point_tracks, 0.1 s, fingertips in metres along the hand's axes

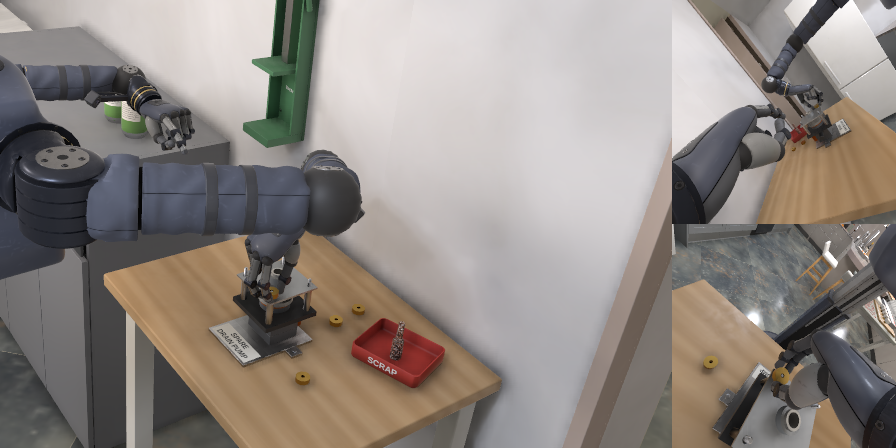R -109 114 1432, -12 86 50, -70 28 -66, 17, tips 16 31 124, 23 62 125, 6 63 124, -10 43 55, -22 42 51. L -321 -133 1673, 34 94 1, -59 21 78, 0, tips 32 -78 95, 29 -109 121, 6 -40 64, -10 -38 59, -22 -37 55. Camera 958, 12 -86 -50
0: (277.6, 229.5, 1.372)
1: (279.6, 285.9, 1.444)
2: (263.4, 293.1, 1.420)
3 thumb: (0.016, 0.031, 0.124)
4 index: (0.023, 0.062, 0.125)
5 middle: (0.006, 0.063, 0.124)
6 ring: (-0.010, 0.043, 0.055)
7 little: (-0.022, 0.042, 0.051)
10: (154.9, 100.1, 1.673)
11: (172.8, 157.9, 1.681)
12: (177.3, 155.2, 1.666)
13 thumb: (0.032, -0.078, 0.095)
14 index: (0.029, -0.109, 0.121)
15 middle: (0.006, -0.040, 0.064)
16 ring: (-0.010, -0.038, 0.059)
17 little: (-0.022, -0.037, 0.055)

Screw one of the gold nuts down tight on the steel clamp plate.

0: (276.3, 229.4, 1.372)
1: (276.8, 288.4, 1.436)
2: (264.3, 289.5, 1.429)
3 thumb: (0.017, 0.050, 0.118)
4 index: (0.022, 0.052, 0.122)
5 middle: (0.006, 0.055, 0.121)
6 ring: (-0.010, 0.043, 0.056)
7 little: (-0.021, 0.041, 0.051)
10: (154.5, 99.9, 1.673)
11: (172.6, 157.7, 1.681)
12: (177.0, 155.0, 1.666)
13 thumb: (0.033, -0.079, 0.094)
14 index: (0.029, -0.110, 0.122)
17 little: (-0.021, -0.037, 0.055)
